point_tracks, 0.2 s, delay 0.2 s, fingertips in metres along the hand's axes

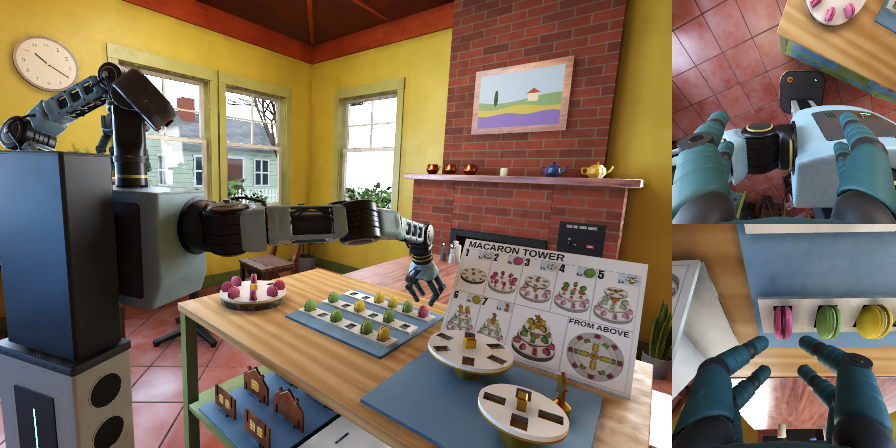R 285 229 1110, 20 90 39, -74 -12 66, 31, tips 19 -23 131, 19 23 131, -19 23 131, -19 -23 131. L -565 -154 936, -3 99 14, 94 8 -34, 112, tips 19 66 131, 19 -66 131, -19 -66 131, -19 66 131. Base. Camera 451, 3 -99 -14
0: (421.7, 263.1, 1.063)
1: (433.0, 297.9, 1.093)
2: (418.3, 293.8, 1.126)
3 thumb: (0.019, -0.023, 0.131)
4 index: (0.019, 0.023, 0.131)
5 middle: (-0.019, 0.023, 0.131)
6 ring: (-0.019, -0.023, 0.131)
10: (119.5, 118.4, 0.919)
11: (140.7, 165.6, 0.914)
12: (104.3, 164.6, 0.958)
13 thumb: (0.019, 0.066, 0.131)
14 index: (0.019, -0.066, 0.131)
15 middle: (-0.019, -0.066, 0.131)
16 ring: (-0.019, 0.066, 0.131)
base: (0.000, 0.000, 0.000)

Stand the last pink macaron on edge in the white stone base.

0: (421.0, 273.6, 1.067)
1: (431.0, 307.6, 1.100)
2: (419.1, 304.0, 1.127)
3 thumb: (0.019, -0.018, 0.131)
4 index: (0.019, 0.019, 0.131)
5 middle: (-0.019, 0.018, 0.131)
6 ring: (-0.019, -0.018, 0.131)
10: (119.7, 118.4, 0.919)
11: (140.9, 165.5, 0.914)
12: (104.5, 164.6, 0.959)
